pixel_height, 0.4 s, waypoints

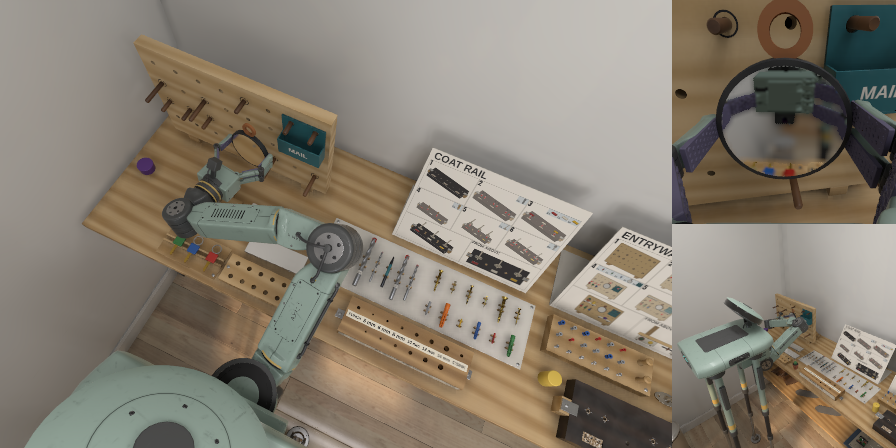R -161 855 572, 52 12 85, 85 2 -52, 108. Base. Camera 1100, 6 92 40, 100 -7 0

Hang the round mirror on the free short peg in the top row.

R235137247511486491494
